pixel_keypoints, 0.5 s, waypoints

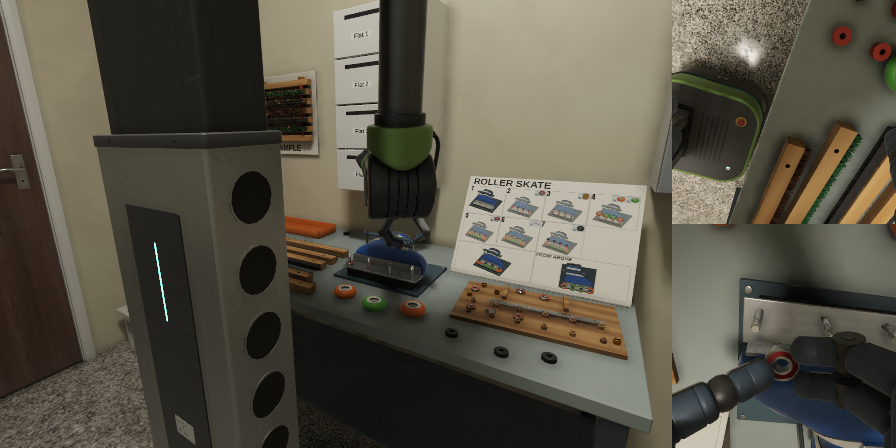R 173 60 931, 5 94 32, -92 -8 38, 9, tips 0 -14 128, 12 12 131, -12 12 130. L -417 -14 1095, 2 97 26, 36 -25 90, 126, tips 0 75 145, 12 -74 147, -12 -74 147. Base. Camera 426, -3 -97 -26

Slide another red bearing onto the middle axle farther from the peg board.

R531467582535532575528531566t500506496i500496497m500495497 L356433501
